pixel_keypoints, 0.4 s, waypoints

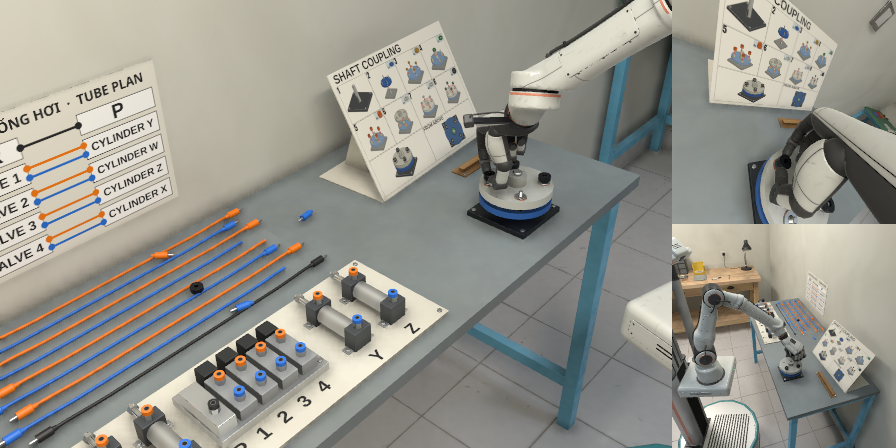R 323 -91 1539, 4 83 56, -11 -55 83, 10, tips 24 43 155, 26 86 156, 9 64 98, -14 59 88, -31 58 79. Base. Camera 880, -4 -83 -56

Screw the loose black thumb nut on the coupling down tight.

R657357500655440498650427502t488499500i511501500m500500500r500500500l501500499 B500500500
